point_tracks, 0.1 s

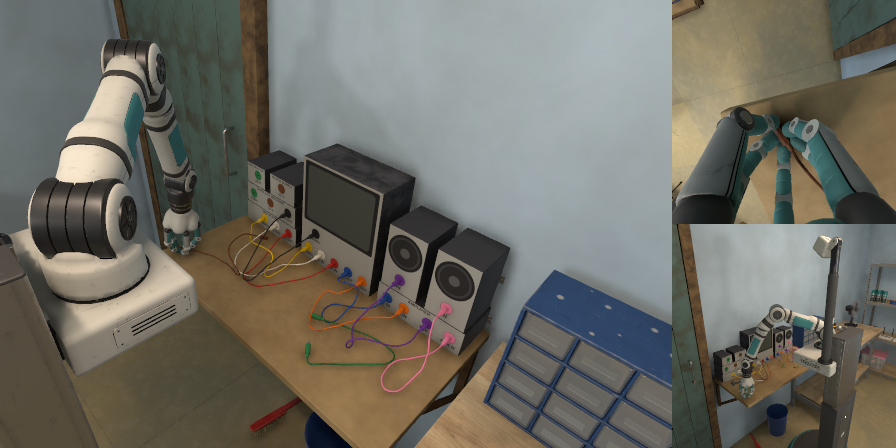R -479 72 1356, -19 79 59, 91 37 -21, 20, tips 0 -22 146, 10 -3 146, 9 11 145, -10 14 145, -13 -4 146. Base. Camera 853, 7 -83 -55
0: (180.3, 215.3, 1.285)
1: (175.7, 243.6, 1.360)
2: (186.5, 248.5, 1.351)
3: (0.000, -0.022, 0.146)
4: (0.010, -0.003, 0.146)
5: (0.009, 0.011, 0.145)
6: (-0.010, 0.014, 0.145)
7: (-0.013, -0.004, 0.146)
base: (0.000, 0.000, 0.000)

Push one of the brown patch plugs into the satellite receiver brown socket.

0: (180.3, 215.8, 1.285)
1: (177.8, 245.2, 1.358)
2: (184.4, 248.2, 1.353)
3: (0.000, -0.001, 0.134)
4: (-0.016, 0.005, 0.126)
5: (-0.006, -0.009, 0.128)
6: (0.005, -0.007, 0.128)
7: (0.014, 0.004, 0.125)
